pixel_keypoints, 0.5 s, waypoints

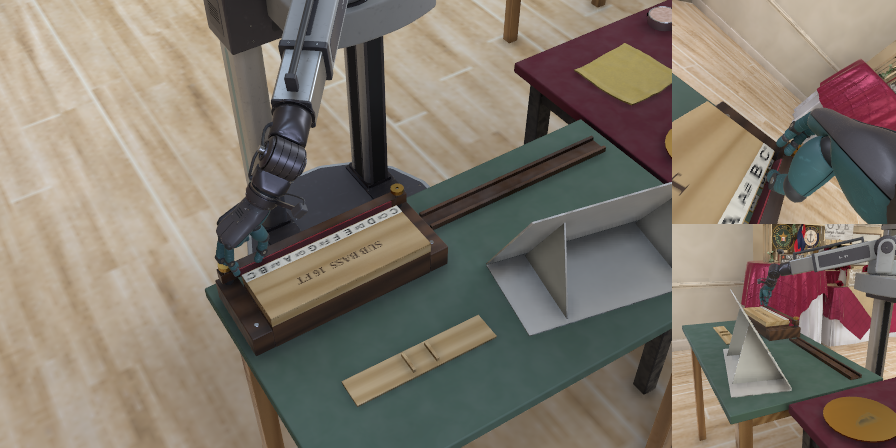R -173 74 1672, 6 70 72, -87 39 -30, 32, tips 15 22 122, 24 72 123, 6 67 121, -9 31 78, -18 32 70. Base. Camera 1334, -7 -70 -71

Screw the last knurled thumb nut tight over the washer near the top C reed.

R387493501411549501383567500t500501500i500500500m500511503r500500500l500500501 B500500500
